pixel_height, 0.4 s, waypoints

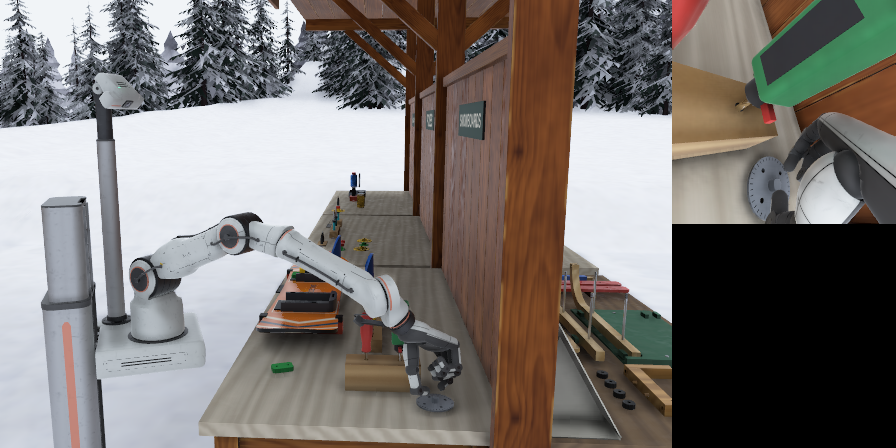R 239 648 1367, 18 95 -25, 80 1 60, 17, tips 24 40 155, 24 93 157, 9 62 105, -14 57 94, -30 55 85. Base. Camera 677, 0 17 99, 100 0 0

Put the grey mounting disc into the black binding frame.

R436400012500500500501t500500500i500500500m500500500r500500499l500500500 B500500500
